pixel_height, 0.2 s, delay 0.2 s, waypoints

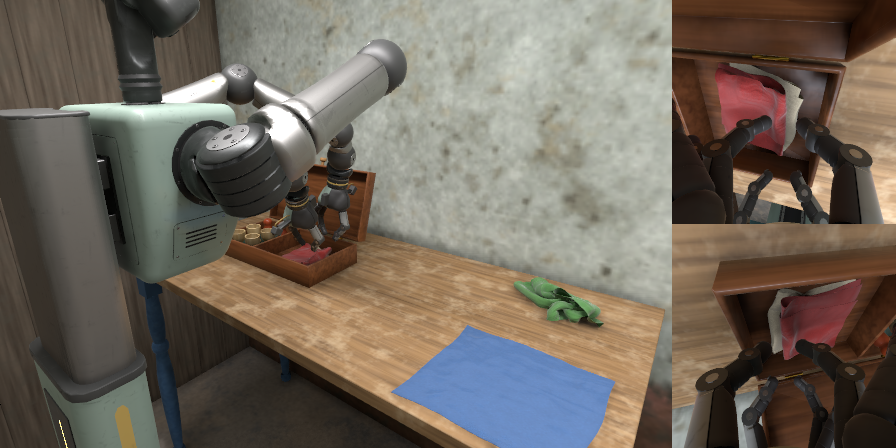R -87 421 1082, 10 90 42, -79 -18 59, 24, tips 0 -22 145, 23 102 129, 0 20 147, -23 103 129. L -26 418 1156, -16 98 12, 74 20 -65, 25, tips 0 22 145, 23 -102 129, 0 -20 146, -23 -96 135. Base. Camera 520, -1 32 95, 100 2 0

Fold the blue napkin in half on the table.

R306237114498500498501t500500500i500499501m500500500r500500500 L329227115499500499501t500500500i500500500m500499501r500496496 B500500500
